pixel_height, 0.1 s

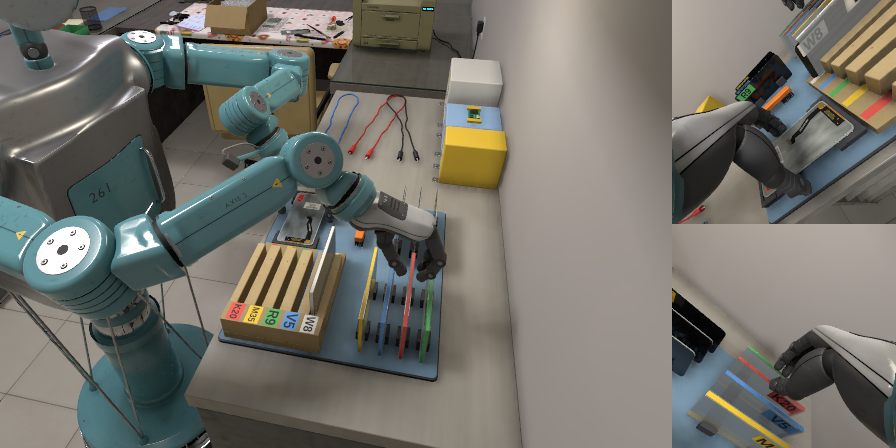R 106 474 457, 18 98 -3, 96 -18 -21, 13, tips 15 33 124, 21 61 126, 4 61 125. L -61 564 697, 1 100 -1, -98 1 21, 84, tips 15 3 124, 21 -96 126, 4 -97 125. Base. Camera 586, 0 65 76, 100 0 0

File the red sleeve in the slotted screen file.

R410268109500500500501t500500500i500501500m500500500 L305210022500500500496t500496500i500502500m500503500 B500500500
